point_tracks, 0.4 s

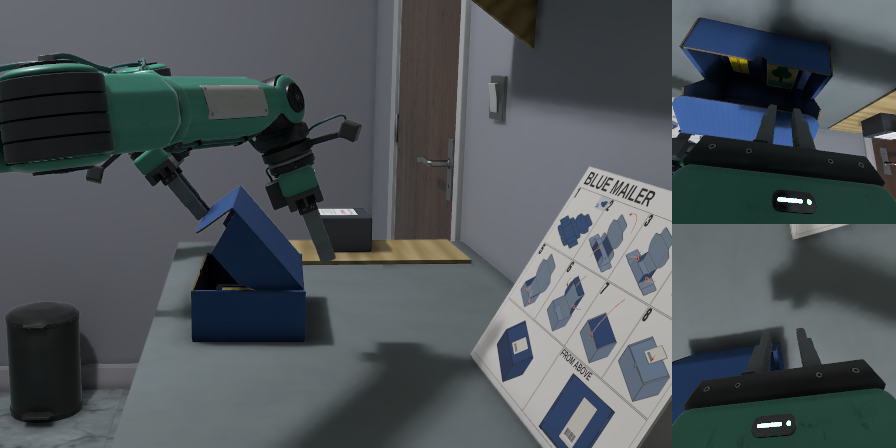R -15 35 1181, 35 92 20, 7 18 -98, 36. L -215 -23 1354, 61 77 18, -6 -19 98, 22. Base. Camera 1255, 2 -98 -19
0: (292.8, 167.1, 1.158)
1: (322.7, 244.1, 1.208)
2: (324.9, 252.6, 1.154)
10: (149.2, 148.4, 1.332)
11: (199.8, 206.0, 1.374)
12: (197.3, 210.5, 1.333)
base: (0.000, 0.000, 0.000)

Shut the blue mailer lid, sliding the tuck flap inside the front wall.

0: (310.8, 172.6, 1.257)
1: (332.4, 240.5, 1.341)
2: (337.8, 257.9, 1.219)
10: (150.1, 148.8, 1.335)
11: (200.5, 206.5, 1.377)
12: (198.0, 210.9, 1.336)
base: (0.000, 0.000, -0.001)
